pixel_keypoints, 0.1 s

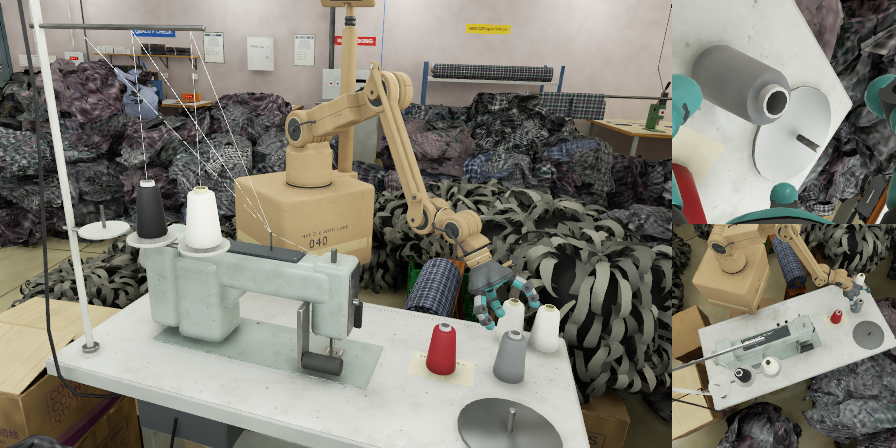R 391 199 1094, 43 89 -18, -7 -17 -98, 105, tips 0 -63 120, 54 31 120, -54 31 120. Camera 1458, 3 -94 -33

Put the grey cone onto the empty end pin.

R648581501667650497681653506t500505500i497497500m504498500
